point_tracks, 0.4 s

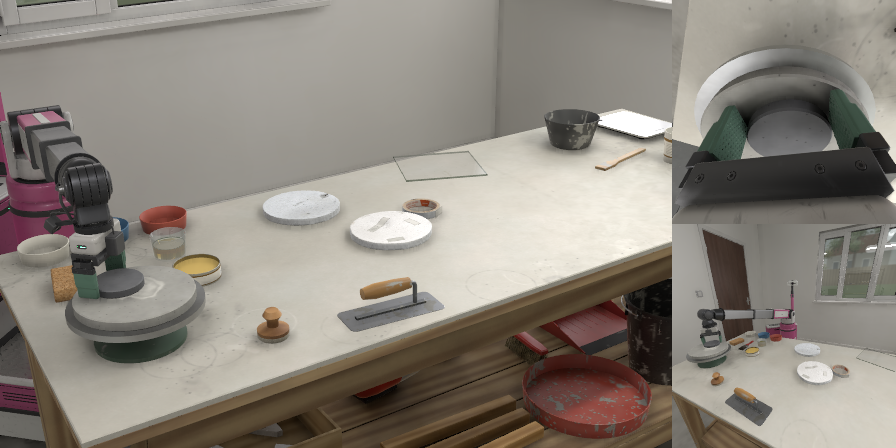R -428 101 1611, 4 92 40, 27 -39 88, 90. Camera 822, -4 -92 -39
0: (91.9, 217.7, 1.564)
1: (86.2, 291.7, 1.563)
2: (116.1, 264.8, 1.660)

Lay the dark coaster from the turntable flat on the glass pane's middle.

0: (100.2, 195.1, 1.568)
1: (96.0, 267.6, 1.572)
2: (122.6, 244.4, 1.659)
